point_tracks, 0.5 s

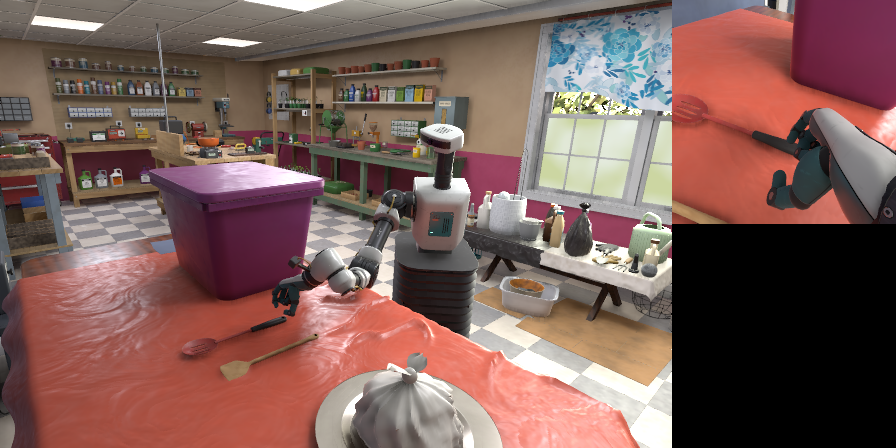R -167 263 1209, -36 93 -1, -62 -23 75, 24, tips 16 20 106, 16 74 108, 6 43 74, -10 40 66, -22 39 59. Camera 661, 1 -96 -28
0: (293.7, 273.7, 1.210)
1: (282.9, 314.3, 1.193)
2: (275.3, 308.4, 1.226)
3: (0.016, 0.020, 0.106)
4: (0.016, 0.074, 0.108)
5: (0.006, 0.043, 0.074)
6: (-0.010, 0.040, 0.066)
7: (-0.022, 0.039, 0.059)

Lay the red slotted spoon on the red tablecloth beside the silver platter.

0: (283.7, 272.8, 1.252)
1: (272.7, 312.0, 1.231)
2: (265.3, 306.4, 1.264)
3: (0.016, 0.019, 0.106)
5: (0.007, 0.044, 0.074)
